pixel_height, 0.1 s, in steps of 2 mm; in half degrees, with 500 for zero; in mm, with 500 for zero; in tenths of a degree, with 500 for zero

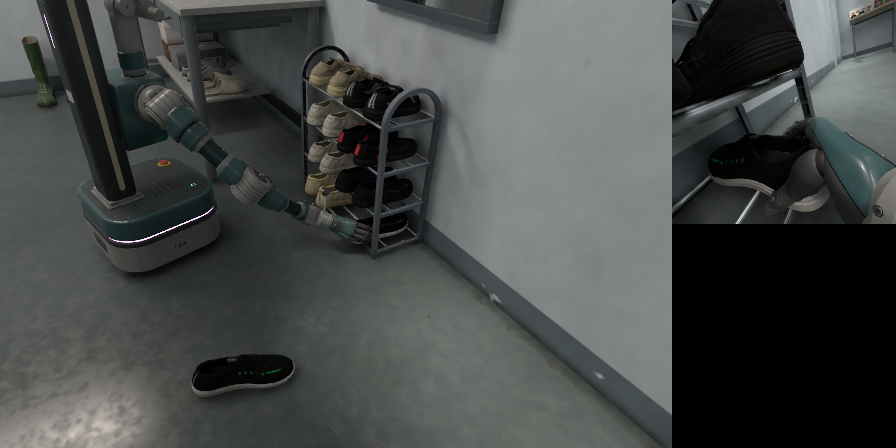R 134 990 1407, 77 50 39, 57 -25 -78, 89, tips 9 -10 123, 21 94 126, 4 93 125, -13 94 122, -28 92 108. Base. Camera 1057, 1 57 82, 100 -2 0

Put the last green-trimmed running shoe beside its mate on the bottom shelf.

R360228036500500500507t507499501i500509500m500511500r500511500l501510495 B500500500
